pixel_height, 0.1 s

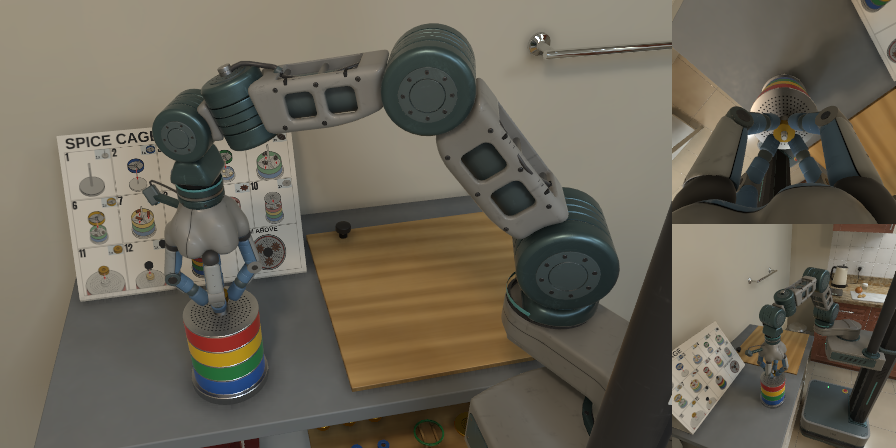R -177 572 673, 1 100 0, 97 -1 22, 23, tips 0 -21 157, 21 0 157, 0 21 157, -21 0 157. Base. Camera 744, -1 56 83, 100 1 0

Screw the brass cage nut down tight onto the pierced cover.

R216291173500512500499t500499500i501500500m500501500r499500500 B500500500
